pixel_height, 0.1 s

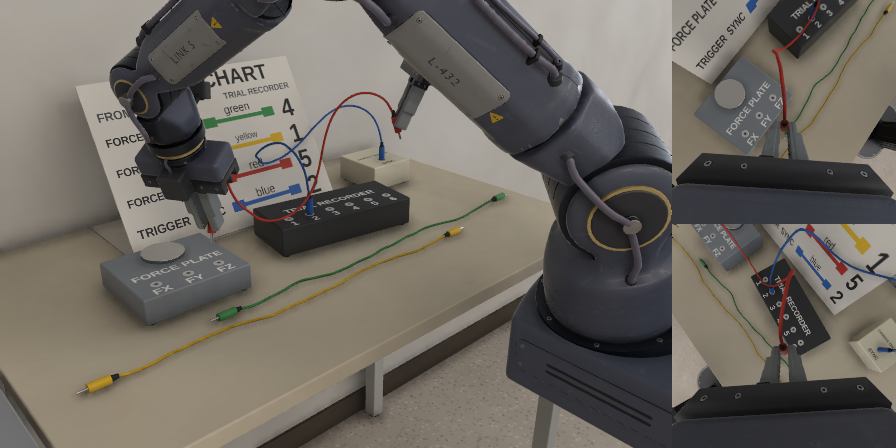R 107 287 1081, -39 92 -6, -14 0 99, 10. L -171 346 806, 13 91 38, 95 -1 -31, 10. Base. Camera 488, 0 40 92, 100 1 0

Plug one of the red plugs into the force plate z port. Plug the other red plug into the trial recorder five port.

R386134173498508517490 L209218133516492496490 B500500500
